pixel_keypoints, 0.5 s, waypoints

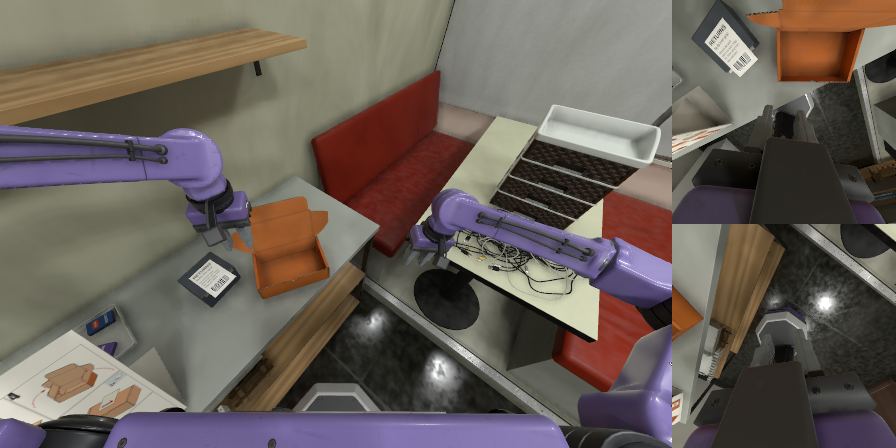R 220 99 632, -14 63 77, 99 9 11, 32. L -211 38 486, 0 63 77, 99 -13 11, 32. Base. Camera 682, 0 -65 -76

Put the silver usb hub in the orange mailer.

R598513498569550498586552498 L381467500416523500391527500 B500500623
